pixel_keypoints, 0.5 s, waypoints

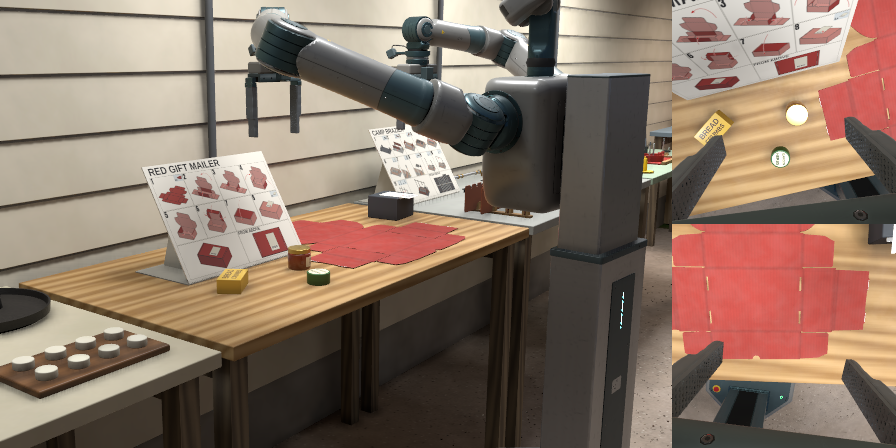R 226 -283 2297, 0 98 21, 68 -15 72, 128. L -151 -231 2004, 0 98 21, 68 -15 72, 128. Base. Camera 534, 0 -98 -21

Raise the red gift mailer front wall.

R579285501562352501594347501 L437285501459356501416362501 B594416565
